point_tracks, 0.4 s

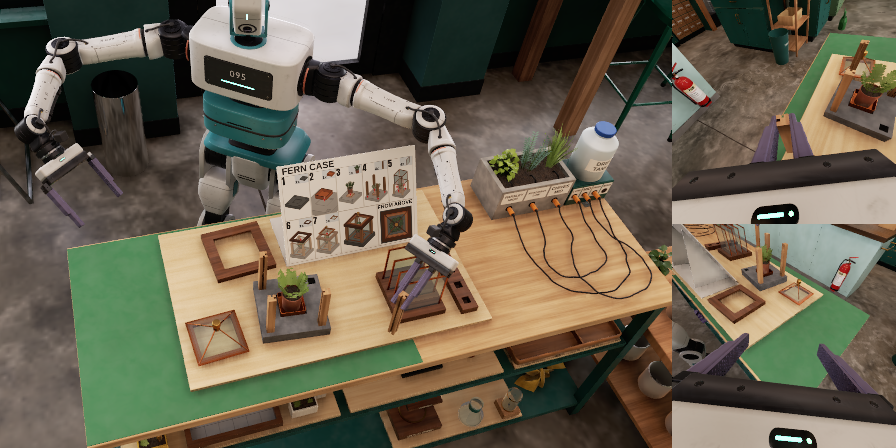R -632 -45 1820, 59 77 24, -53 60 -60, 128. L 164 199 1735, -56 83 4, -77 -53 36, 19. Base. Camera 1600, 11 -65 -75
0: (66.9, 170.6, 1.791)
1: (117.9, 190.2, 1.864)
2: (76.9, 222.6, 1.776)
10: (426.0, 262.1, 1.731)
11: (393.4, 296.8, 1.742)
12: (405.7, 305.6, 1.728)
base: (0.000, 0.000, 0.000)

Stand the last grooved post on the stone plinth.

0: (66.9, 170.6, 1.791)
1: (117.9, 190.1, 1.864)
2: (77.0, 222.5, 1.776)
10: (397.9, 250.0, 1.731)
11: (362.1, 279.8, 1.752)
12: (366.7, 285.3, 1.742)
